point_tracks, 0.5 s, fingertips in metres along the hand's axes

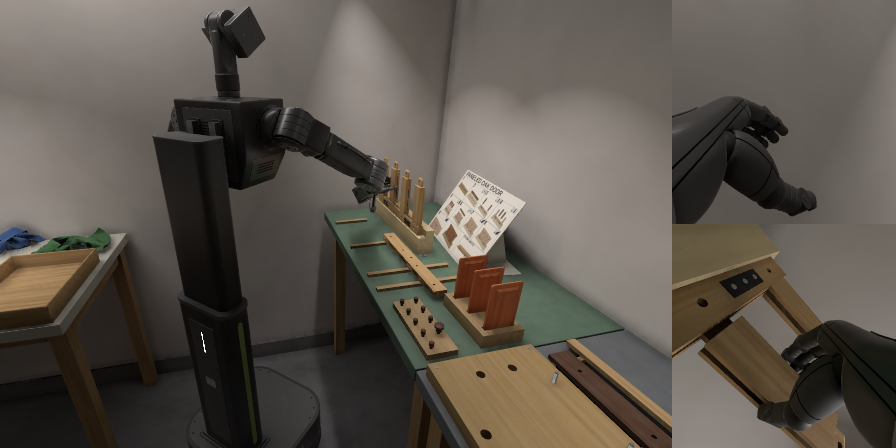R 253 -166 1549, 96 -14 22, -26 -30 92, 36, tips 13 12 104, 18 61 105, 3 61 105, -10 62 102, -23 57 92. L -256 -402 1511, 74 -15 65, 42 87 -27, 62, tips 13 -2 104, 18 -77 105, 3 -77 106, -11 -78 102, -23 -78 91. Base. Camera 640, 0 -92 -39
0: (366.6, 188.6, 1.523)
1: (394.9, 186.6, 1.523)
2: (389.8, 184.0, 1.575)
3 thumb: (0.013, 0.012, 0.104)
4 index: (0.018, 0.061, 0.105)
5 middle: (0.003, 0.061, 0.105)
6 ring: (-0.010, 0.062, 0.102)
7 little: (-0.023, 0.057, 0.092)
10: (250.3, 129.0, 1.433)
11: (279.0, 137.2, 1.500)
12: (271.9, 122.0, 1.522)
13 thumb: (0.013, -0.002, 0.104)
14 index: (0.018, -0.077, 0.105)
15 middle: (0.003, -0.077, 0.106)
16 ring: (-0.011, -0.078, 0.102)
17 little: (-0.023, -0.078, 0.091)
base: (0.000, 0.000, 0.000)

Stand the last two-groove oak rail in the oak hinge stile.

0: (366.5, 190.9, 1.527)
1: (394.1, 188.6, 1.534)
2: (390.3, 186.6, 1.572)
3 thumb: (0.014, 0.048, 0.093)
4 index: (0.017, 0.041, 0.099)
5 middle: (0.003, 0.050, 0.102)
6 ring: (-0.010, 0.055, 0.100)
7 little: (-0.024, 0.057, 0.092)
10: (250.1, 129.0, 1.433)
11: (278.8, 137.2, 1.500)
12: (271.7, 122.0, 1.522)
15 middle: (0.003, -0.077, 0.105)
17 little: (-0.023, -0.079, 0.091)
